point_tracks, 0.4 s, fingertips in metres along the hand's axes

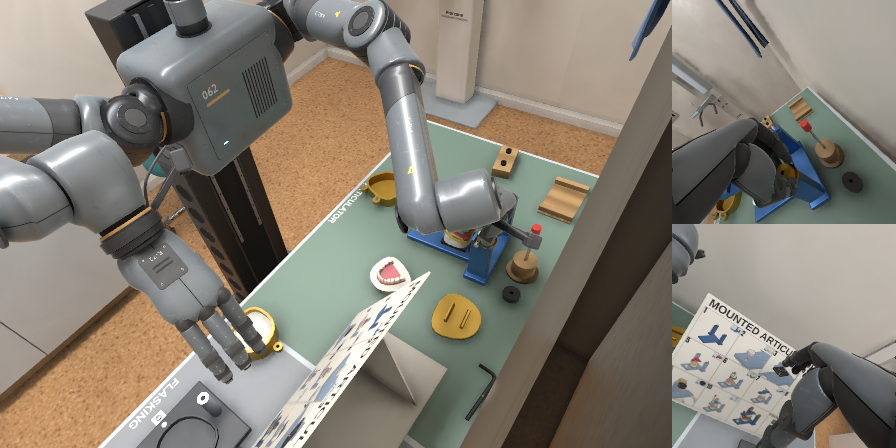R -139 117 535, 13 65 75, 68 49 -54, 96, tips 17 -13 122, 29 106 123, 6 107 125, -18 107 121. L 271 20 774, 13 62 78, -53 71 -47, 19, tips 17 -30 123, 25 -64 124, 6 -66 124, -13 -40 66. Base. Camera 766, -14 -65 -75
0: (181.2, 262.4, 0.445)
1: (195.6, 292.5, 0.566)
2: (247.9, 351.0, 0.503)
3 thumb: (0.017, -0.013, 0.122)
4 index: (0.029, 0.106, 0.123)
5 middle: (0.006, 0.107, 0.125)
6 ring: (-0.018, 0.107, 0.121)
10: (501.0, 188.0, 0.680)
11: (485.7, 242.4, 0.765)
12: (493.9, 226.5, 0.783)
13 thumb: (0.017, -0.030, 0.123)
14 index: (0.025, -0.064, 0.124)
15 middle: (0.006, -0.066, 0.124)
16 ring: (-0.013, -0.040, 0.066)
base: (0.000, 0.000, 0.000)

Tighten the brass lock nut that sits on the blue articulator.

0: (181.1, 262.4, 0.445)
1: (195.7, 292.6, 0.567)
2: (247.9, 351.0, 0.503)
10: (497.2, 188.0, 0.681)
11: (483.6, 237.0, 0.772)
12: (493.5, 232.4, 0.774)
13 thumb: (0.022, -0.065, 0.106)
14 index: (0.024, -0.047, 0.117)
15 middle: (0.006, -0.047, 0.116)
16 ring: (-0.013, -0.040, 0.063)
